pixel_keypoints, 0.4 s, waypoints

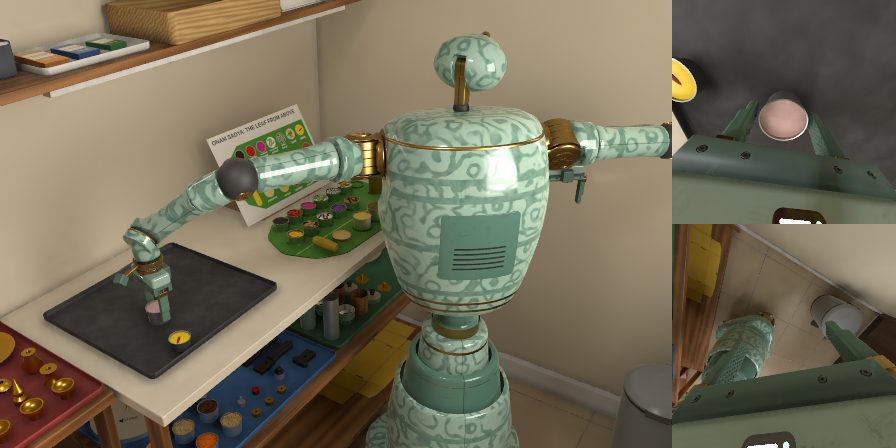R 671 -72 1995, 3 88 47, 100 -6 6, 110. L -445 213 1649, 4 88 47, -66 -33 67, 69. Base. Camera 994, -3 -88 -47

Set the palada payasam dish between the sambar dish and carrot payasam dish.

R725408500 L314565501314616500331638500 B500500500
